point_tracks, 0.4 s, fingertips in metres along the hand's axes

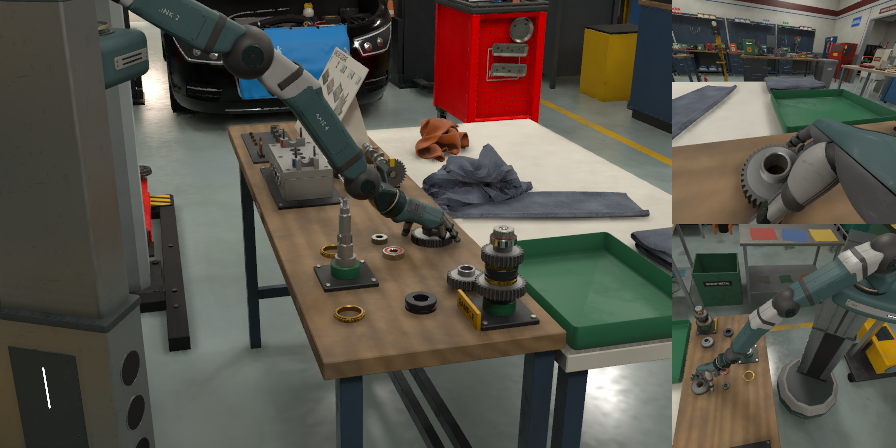R 211 25 1823, 23 54 81, 94 11 -34, 72, tips 15 -12 123, 15 105 124, 6 44 75. Base. Camera 698, -2 -93 -36
0: (422.4, 204.1, 1.725)
1: (409.9, 231.8, 1.838)
2: (450.2, 236.7, 1.807)
3 thumb: (0.015, -0.012, 0.123)
4 index: (0.015, 0.105, 0.124)
5 middle: (0.006, 0.044, 0.075)
base: (0.000, 0.000, 0.000)

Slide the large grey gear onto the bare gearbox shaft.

0: (422.5, 203.2, 1.726)
1: (410.3, 230.9, 1.839)
2: (450.3, 235.8, 1.808)
5 middle: (0.006, 0.043, 0.075)
